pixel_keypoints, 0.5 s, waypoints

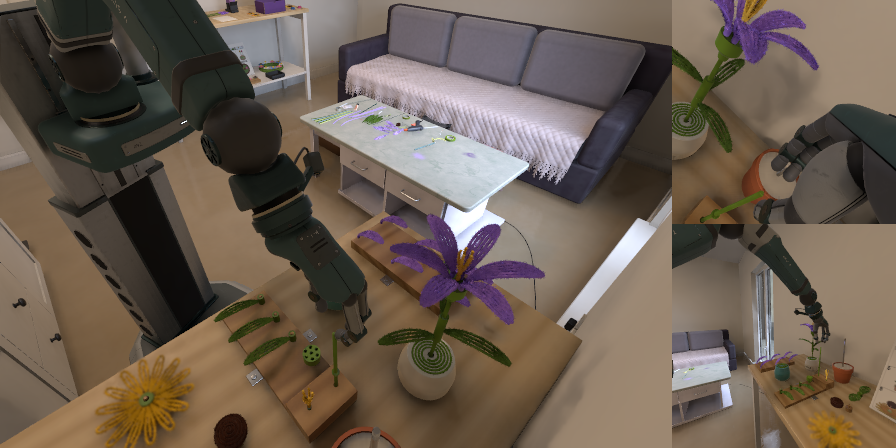R -2 114 429, 0 75 67, 70 47 -53, 30, tips 15 24 125, 21 69 125, 4 69 125. Base. Camera 1443, -1 -75 -66

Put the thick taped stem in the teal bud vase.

R496574578486646558510679567i500500500m500500500 B500500500
